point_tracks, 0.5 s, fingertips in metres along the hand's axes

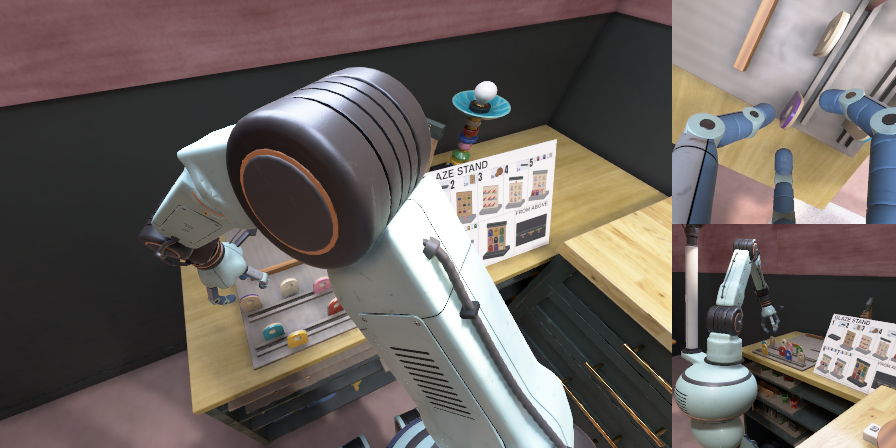R -205 130 657, 14 49 86, 38 77 -51, 50, tips 0 -17 147, 36 21 147, -36 20 147. Base. Camera 697, 0 -66 -75
0: (217.0, 260.7, 0.554)
1: (239.7, 268.0, 0.675)
2: (246.7, 295.5, 0.639)
3 thumb: (0.000, -0.017, 0.147)
4 index: (0.036, 0.021, 0.147)
5 middle: (-0.036, 0.020, 0.147)
base: (0.000, 0.000, 0.000)

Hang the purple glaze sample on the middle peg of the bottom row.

0: (216.9, 265.7, 0.569)
1: (238.7, 273.7, 0.688)
2: (244.3, 301.3, 0.650)
4 index: (0.035, 0.020, 0.147)
5 middle: (-0.035, 0.020, 0.147)
